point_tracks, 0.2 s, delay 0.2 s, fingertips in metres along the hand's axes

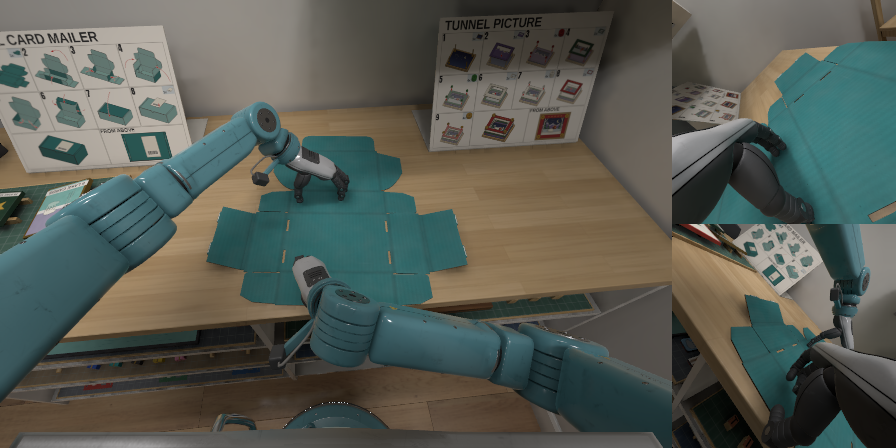R -46 130 546, -3 50 86, -34 -82 46, 25, tips 16 19 106, 17 74 107, 6 44 74. L -36 -64 684, 1 57 82, -99 11 -6, 80, tips 14 0 124, 21 -94 125, 4 -95 125. Base. Head 0 54. Camera 535, 0 -58 -81
0: (306.9, 269.3, 0.442)
1: (313.7, 304.3, 0.535)
2: (306.5, 281.9, 0.556)
3 thumb: (0.016, 0.019, 0.106)
4 index: (0.017, 0.074, 0.107)
5 middle: (0.006, 0.044, 0.074)
10: (316.0, 156.4, 0.586)
11: (297.9, 197.8, 0.681)
12: (340.6, 193.3, 0.687)
13 thumb: (0.014, 0.000, 0.124)
14 index: (0.021, -0.094, 0.125)
15 middle: (0.004, -0.095, 0.125)
base: (0.000, 0.000, 0.000)
head: (0.000, 0.949)

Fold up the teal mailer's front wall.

0: (307.6, 276.5, 0.455)
1: (314.1, 309.5, 0.548)
2: (307.2, 287.3, 0.569)
4 index: (0.016, 0.074, 0.107)
10: (314.9, 163.3, 0.593)
11: (297.0, 203.7, 0.687)
12: (338.9, 199.4, 0.694)
13 thumb: (0.015, -0.002, 0.125)
15 middle: (0.004, -0.097, 0.126)
